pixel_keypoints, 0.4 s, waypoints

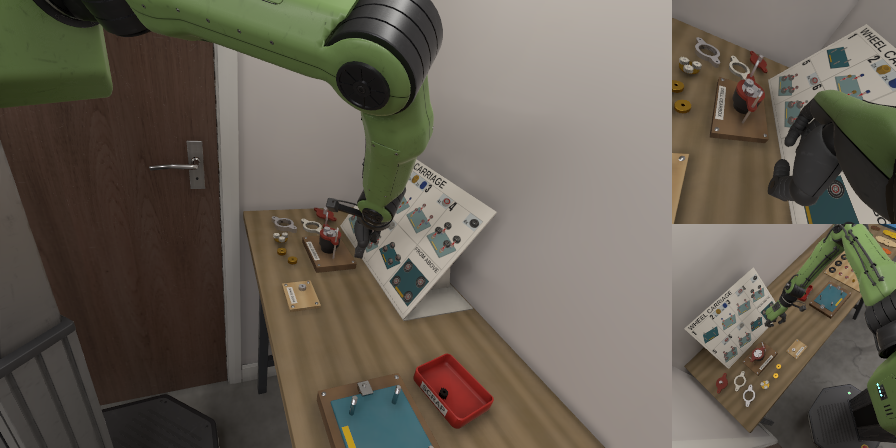R 53 58 780, -14 83 54, 16 -52 84, 10, tips 18 29 106, 17 65 108, 7 43 74, -10 41 66. Base. Camera 533, 12 -87 -47

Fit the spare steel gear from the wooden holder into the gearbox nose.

R488491499481565496490553498t500499500i500500500m500500500r500500500 B500500500
